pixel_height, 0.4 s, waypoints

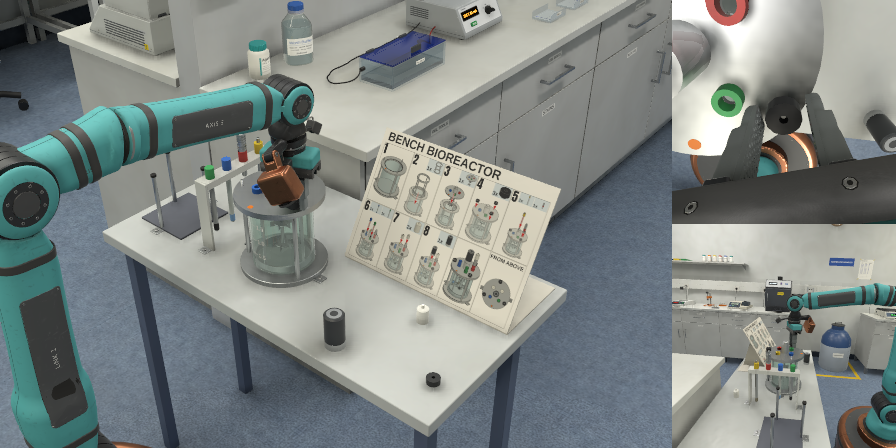R -110 869 1408, 0 100 0, 94 -1 -35, 35. Camera 1072, -1 55 84, 100 3 0

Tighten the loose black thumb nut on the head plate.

R292201203500380500500
